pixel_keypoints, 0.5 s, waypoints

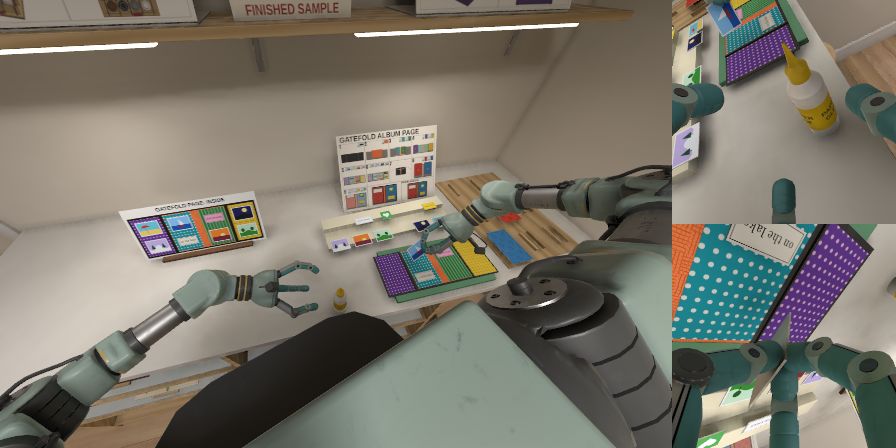R 287 79 714, -60 62 50, -77 -27 -58, 0, tips 0 -9 144, 6 4 142, -6 4 142. L -69 172 600, 91 12 40, 21 69 -69, 86, tips 0 51 146, 44 -25 147, -45 -26 147. Base. Head -29 49. Camera 685, 0 -66 -75

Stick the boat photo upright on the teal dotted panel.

R619513512588544521585542521t500504498i495497498m504497498 L427594499476625494471567504t500500500i500500500m500500500 B500500500
